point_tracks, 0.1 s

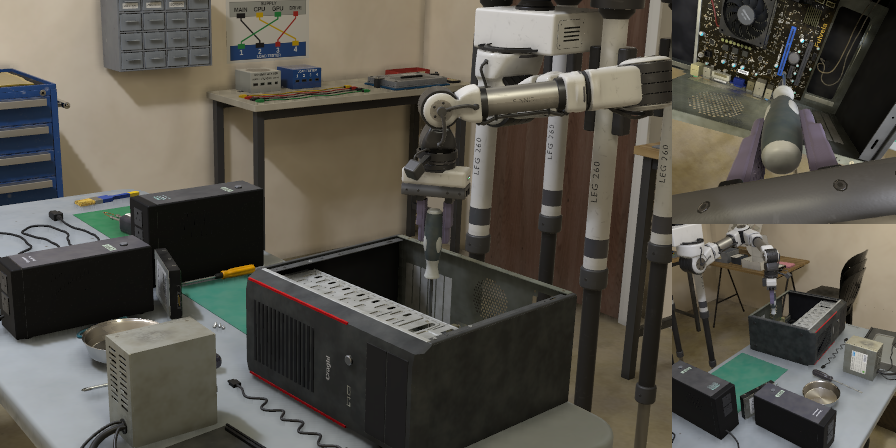R 171 19 1731, -1 96 28, -95 -10 31, 31. Base. Camera 731, 1 -96 -28
0: (435.7, 166.4, 1.698)
1: (447.6, 235.2, 1.724)
2: (419.0, 232.2, 1.739)
base: (0.000, 0.000, 0.000)

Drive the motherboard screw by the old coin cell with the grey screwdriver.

0: (436.9, 167.7, 1.698)
1: (443.2, 237.7, 1.715)
2: (426.4, 232.4, 1.746)
